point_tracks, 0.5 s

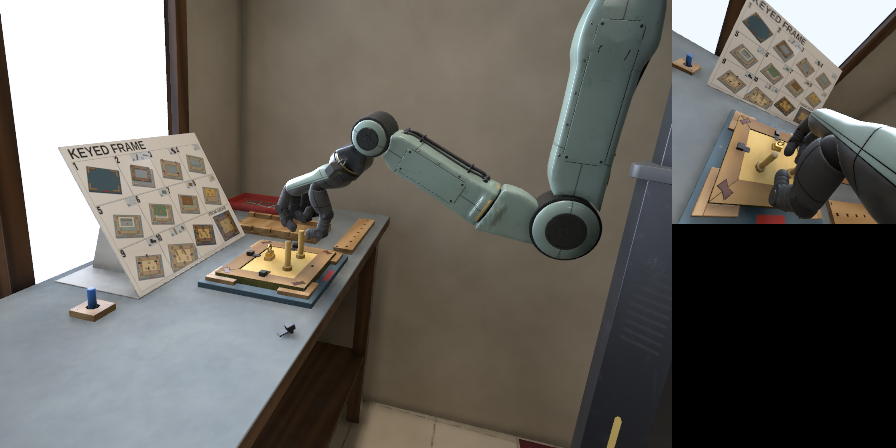R -70 22 910, -13 93 33, -79 -30 53, 13, tips 22 33 129, 23 79 131, 8 53 89, -14 48 79. Base. Camera 374, 7 -96 -28
0: (307.1, 177.3, 0.870)
1: (306.8, 236.5, 0.901)
2: (294.6, 231.4, 0.919)
3: (0.022, 0.033, 0.129)
4: (0.023, 0.079, 0.131)
5: (0.008, 0.053, 0.089)
6: (-0.014, 0.048, 0.079)
base: (0.000, 0.000, 0.000)

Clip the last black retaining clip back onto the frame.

0: (303.4, 189.7, 0.761)
1: (302.4, 256.7, 0.791)
2: (291.7, 249.6, 0.814)
4: (0.023, 0.079, 0.130)
5: (0.007, 0.053, 0.089)
